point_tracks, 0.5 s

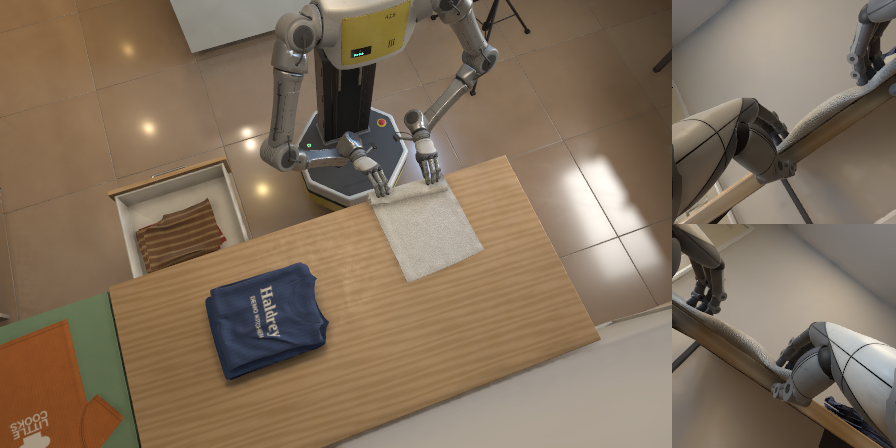R 170 -117 1794, 39 91 15, 23 6 -97, 26, tips 15 30 134, 25 72 136, 6 72 136, -11 73 131. L 338 -164 1815, 19 94 27, -11 -26 96, 33, tips 15 -28 134, 25 -77 135, 6 -78 135, -11 -75 132. Base. Camera 2459, 0 -33 -94
0: (369.2, 160.2, 1.777)
1: (379.6, 190.8, 1.817)
2: (383.7, 190.8, 1.772)
3: (0.015, 0.030, 0.134)
4: (0.025, 0.072, 0.136)
5: (0.006, 0.072, 0.136)
6: (-0.011, 0.073, 0.131)
10: (421.9, 146.3, 1.783)
11: (424.6, 177.2, 1.841)
12: (428.7, 179.7, 1.790)
13: (0.015, -0.028, 0.134)
14: (0.025, -0.077, 0.135)
15: (0.006, -0.078, 0.135)
16: (-0.011, -0.075, 0.132)
base: (0.000, 0.000, 0.000)

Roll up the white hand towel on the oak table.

0: (369.3, 160.3, 1.777)
1: (379.7, 190.9, 1.817)
2: (383.7, 190.9, 1.773)
3: (0.015, 0.029, 0.134)
4: (0.025, 0.070, 0.135)
5: (0.006, 0.071, 0.135)
6: (-0.011, 0.072, 0.131)
10: (419.9, 144.4, 1.797)
11: (424.4, 176.3, 1.840)
12: (427.7, 177.0, 1.792)
13: (0.015, -0.029, 0.134)
14: (0.025, -0.073, 0.135)
15: (0.006, -0.073, 0.135)
16: (-0.011, -0.071, 0.132)
